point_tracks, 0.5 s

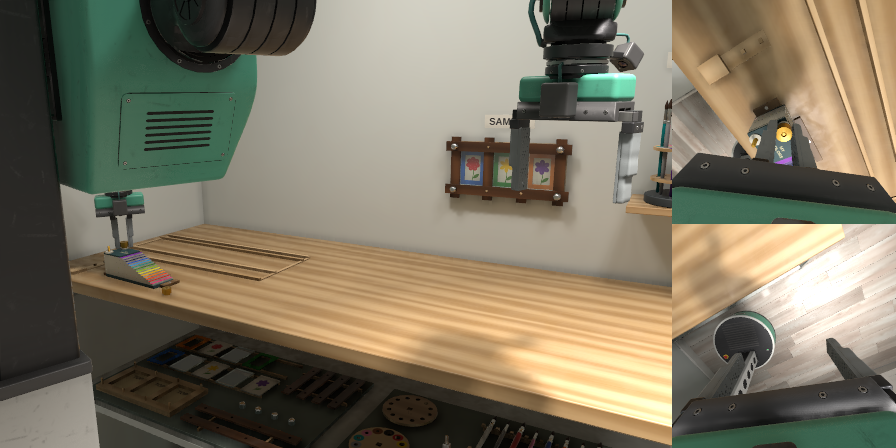R 262 -44 648, 1 98 22, 66 16 -73, 110. L -525 46 1415, 2 97 23, 93 -10 34, 19. Base. Camera 424, -1 -98 -22
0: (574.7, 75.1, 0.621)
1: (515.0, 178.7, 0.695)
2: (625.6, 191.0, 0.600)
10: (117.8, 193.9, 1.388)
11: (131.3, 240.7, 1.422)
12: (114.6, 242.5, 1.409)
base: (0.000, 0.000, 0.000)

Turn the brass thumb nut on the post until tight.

0: (574.2, 74.9, 0.621)
1: (514.6, 178.4, 0.695)
2: (625.0, 190.7, 0.600)
10: (117.7, 193.8, 1.389)
11: (134.2, 240.4, 1.423)
12: (111.6, 242.4, 1.409)
